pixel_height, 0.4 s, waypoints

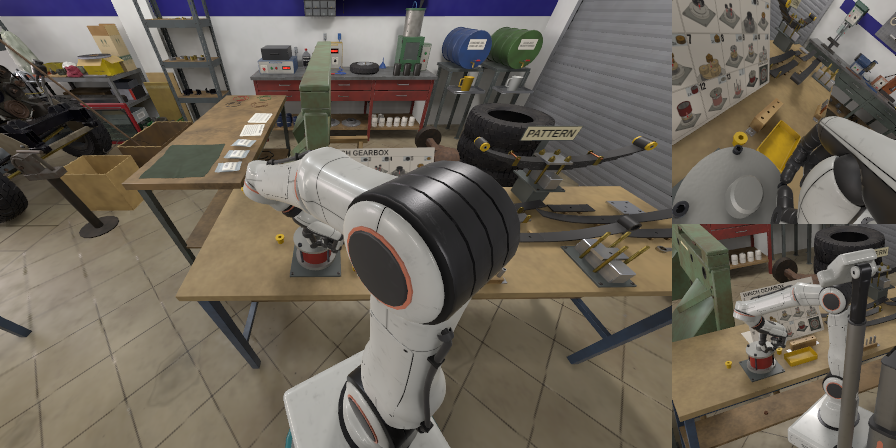R -26 540 474, 0 100 1, 99 0 11, 0, tips 22 54 153, 25 81 158, 9 63 94, -14 60 83, -30 58 76. Base. Camera 650, 0 69 73, 100 0 0

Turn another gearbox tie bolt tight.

R327246108500500500500t505513494i504481489m500500498r499501498l500500499 B500500500
